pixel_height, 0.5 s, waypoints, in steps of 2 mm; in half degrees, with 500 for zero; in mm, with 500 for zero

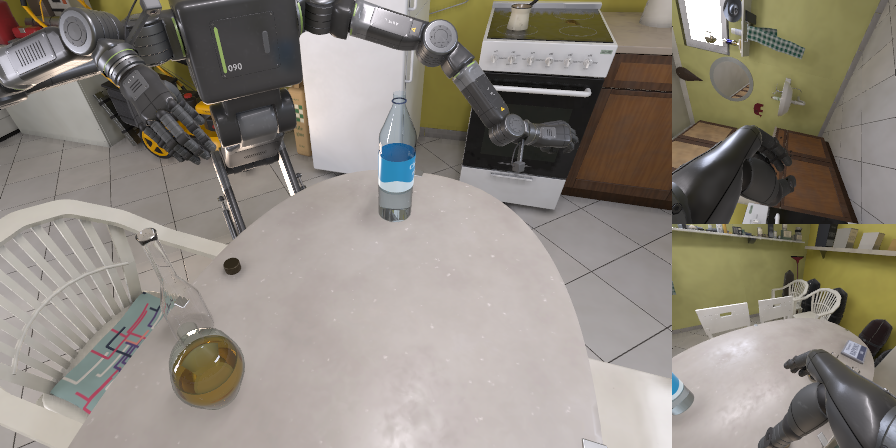R -255 309 622, 49 85 20, 37 1 -93, 96, tips 15 -12 123, 21 104 125, 4 106 125, -13 106 121, -27 102 103. L 624 630 1018, 54 68 50, -84 39 37, 13, tips 15 -33 124, 21 -61 125, 4 -61 125, -13 -61 121, -28 -63 109. Camera 1376, -4 65 76, 100 7 0

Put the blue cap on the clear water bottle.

R202132533500500500499t500500500i500501499m500500500r500500500l499502499 L523164322562532508501t500500500i501499499m500500500r500501500l500500500
